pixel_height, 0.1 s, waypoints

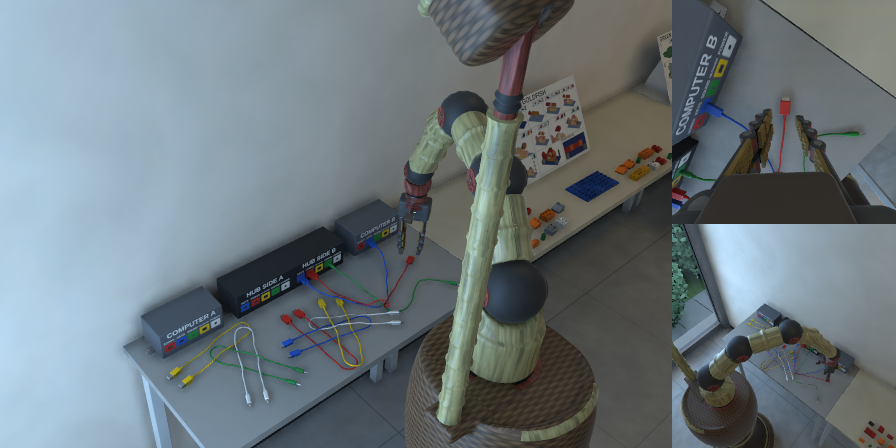R 260 1355 1668, 0 100 1, 96 0 -28, 37. Base. Camera 1423, 2 61 79, 100 -3 0

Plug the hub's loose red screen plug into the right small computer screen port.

R409246065500500500500 B500500500
